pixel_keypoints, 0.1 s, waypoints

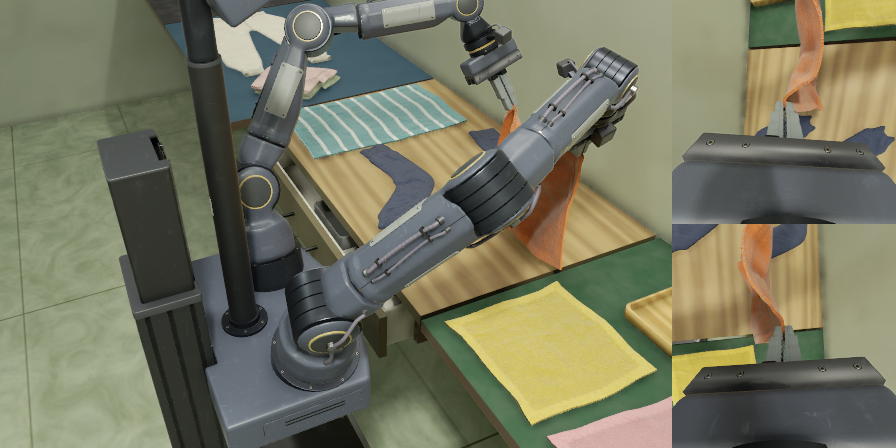R 448 -140 1208, 14 39 91, 85 -52 9, 2. L 362 -252 1367, 48 83 28, -85 52 -9, 2. Base. Camera 1032, -4 -81 -59

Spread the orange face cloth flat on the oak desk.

R753333501736390501744382500 L647241501668322500675316500 B500500499
